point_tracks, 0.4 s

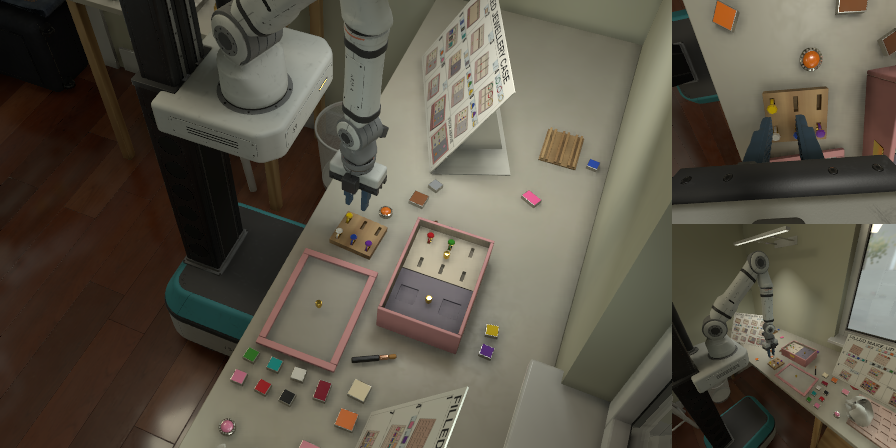R 46 -49 1523, 0 60 80, 88 37 -28, 26. Base. Camera 1279, 0 -60 -80
0: (357.4, 163.2, 1.427)
1: (346.7, 196.5, 1.529)
2: (365.7, 204.2, 1.516)
base: (0.000, 0.000, 0.000)

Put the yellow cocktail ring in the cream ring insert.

0: (350.4, 162.0, 1.433)
1: (339.8, 194.7, 1.536)
2: (358.6, 202.6, 1.523)
